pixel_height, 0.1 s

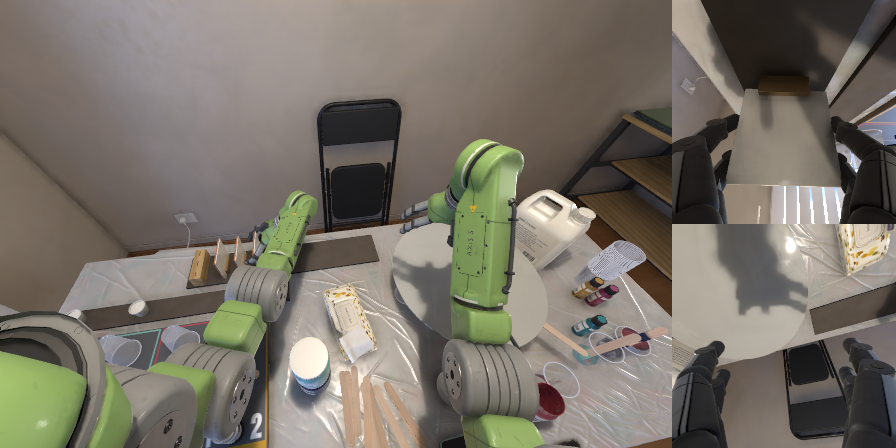R 242 482 411, 3 94 34, -99 -2 14, 126, tips 18 -74 147, 18 74 147, -18 74 147, -18 -74 147. L -273 703 493, -69 71 -12, 17 0 -99, 95, tips 18 57 147, 18 -54 147, -18 -43 147, -18 45 146. Base. Camera 785, 0 75 66, 100 0 0

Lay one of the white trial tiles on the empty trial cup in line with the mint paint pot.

R433226304m500500500 L250246110499501490485t500490501i500523500m500508500r500488500 B500500500
